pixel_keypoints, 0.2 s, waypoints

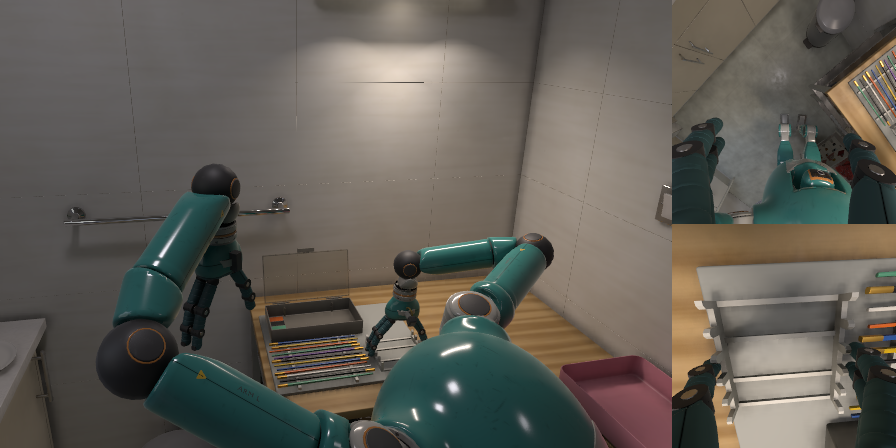R 161 322 1423, -7 94 33, -97 1 -25, 126, tips 0 -77 144, 12 76 145, -12 76 145. L -193 163 927, -3 94 33, 50 -28 82, 126, tips 0 75 145, 12 -74 147, -12 -74 147. Base. Camera 806, 2 -94 -33

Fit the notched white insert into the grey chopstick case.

R565618499585676498536682499t500511504i500495502m500495502 L383544500 B500500500
